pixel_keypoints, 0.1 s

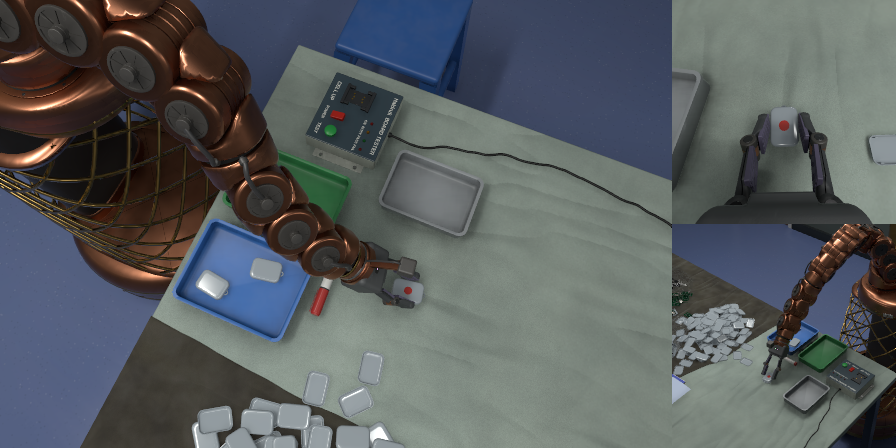R 120 110 891, 68 38 63, -23 92 -31, 37. Camera 910, -1 -31 -95

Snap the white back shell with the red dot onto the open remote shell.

R524560501572574500566616502
